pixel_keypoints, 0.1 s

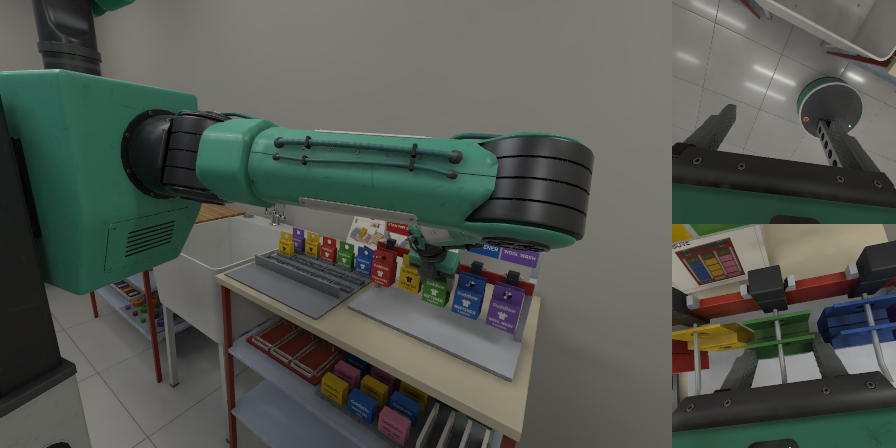R 268 153 805, 30 67 68, 79 22 -57, 62. L -756 -229 1019, -5 96 27, 92 15 -35, 110. Base. Camera 481, 6 -96 -28

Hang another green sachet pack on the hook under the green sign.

R595543499583576502616593496 L271341500 B500500500
